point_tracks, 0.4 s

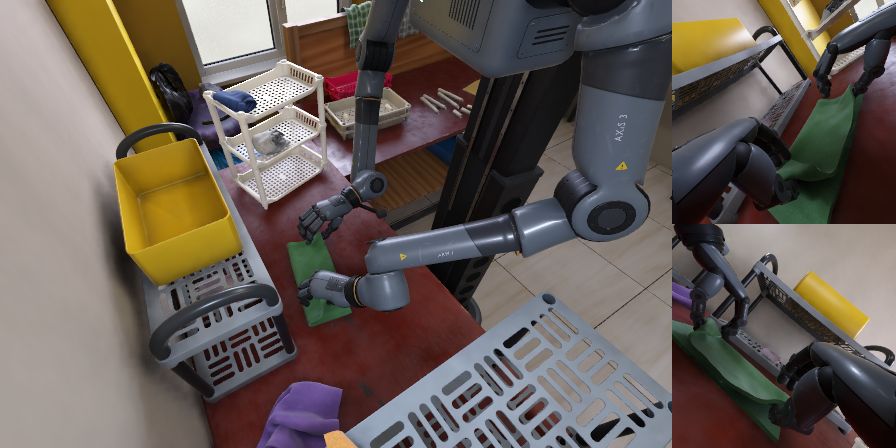R -59 39 907, -51 78 36, -66 -9 -75, 30, tips 17 23 124, 26 70 125, 6 70 124, -15 70 121. L -36 174 791, -24 55 80, 90 43 -2, 30, tips 17 -23 123, 26 -70 125, 6 -70 125, -15 -70 121. Base. Camera 743, -3 -66 -75
0: (335.9, 202.1, 0.863)
1: (320.0, 237.5, 0.925)
2: (307.0, 236.5, 0.888)
3: (0.017, 0.023, 0.124)
4: (0.026, 0.070, 0.125)
5: (0.006, 0.070, 0.124)
6: (-0.015, 0.070, 0.121)
10: (331.9, 274.0, 0.695)
11: (329.5, 299.9, 0.790)
12: (310.7, 290.7, 0.792)
13: (0.017, -0.023, 0.123)
14: (0.026, -0.070, 0.125)
15: (0.006, -0.070, 0.125)
16: (-0.015, -0.070, 0.121)
base: (0.000, 0.000, 0.000)

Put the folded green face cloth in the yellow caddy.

0: (341.1, 199.2, 0.868)
1: (325.0, 234.6, 0.931)
2: (312.3, 233.5, 0.893)
3: (0.017, 0.024, 0.123)
4: (0.026, 0.071, 0.125)
5: (0.006, 0.070, 0.125)
10: (339.4, 276.7, 0.689)
11: (340.5, 304.3, 0.781)
12: (320.9, 295.5, 0.786)
13: (0.017, -0.022, 0.124)
14: (0.026, -0.071, 0.124)
